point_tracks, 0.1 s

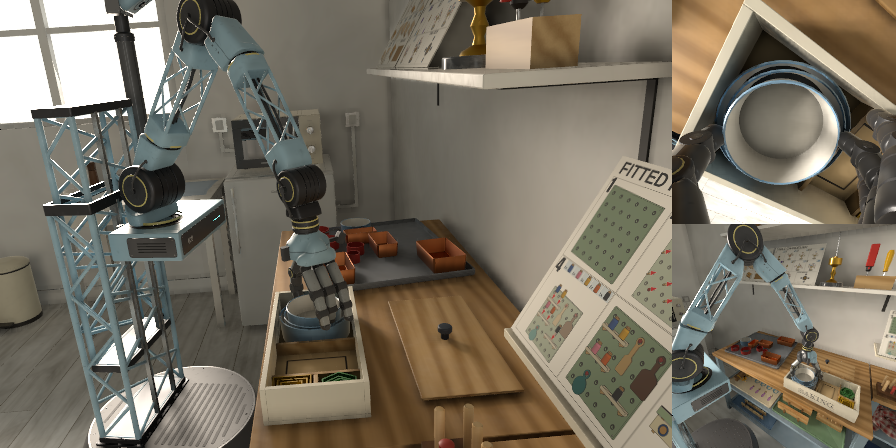R -51 182 1169, 8 96 28, 54 19 -82, 123, tips 0 -76 176, 30 96 175, 0 70 178, -30 97 175. Camera 604, -6 -95 -30
0: (307.6, 253.0, 1.136)
1: (297.9, 292.4, 1.228)
2: (329.3, 312.2, 1.111)
3: (0.000, -0.076, 0.176)
4: (0.030, 0.096, 0.175)
5: (0.000, 0.070, 0.178)
6: (-0.030, 0.097, 0.175)

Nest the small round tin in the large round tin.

0: (307.4, 251.2, 1.134)
1: (297.7, 290.9, 1.226)
2: (329.3, 310.6, 1.108)
3: (0.000, -0.077, 0.176)
